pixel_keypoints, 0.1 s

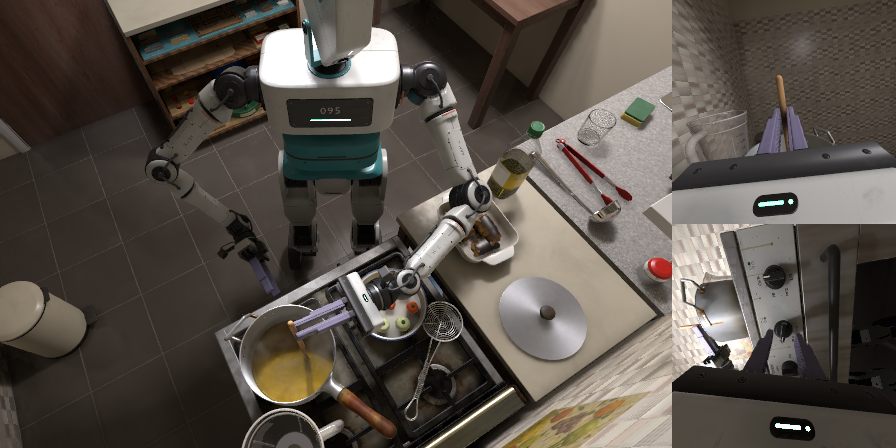R -190 198 1244, 50 75 -42, 26 33 91, 40. L -75 217 849, -89 31 -34, -44 -78 44, 11. Base. Camera 1978, -1 -48 -88

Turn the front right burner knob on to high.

R419550500 L513622501460648499463662505
